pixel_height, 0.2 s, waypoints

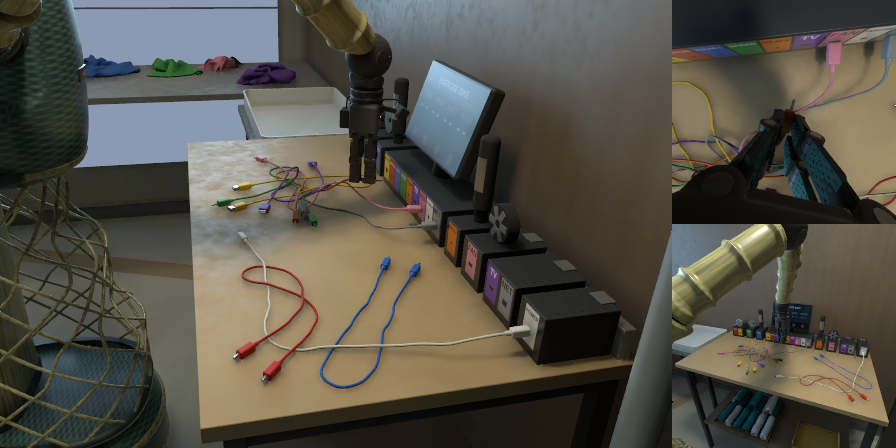R 63 431 1152, -1 100 -1, -16 -1 -99, 12. Base. Camera 523, 1 43 90, 100 -2 0

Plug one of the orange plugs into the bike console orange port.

R378176080501466500489 B500500500
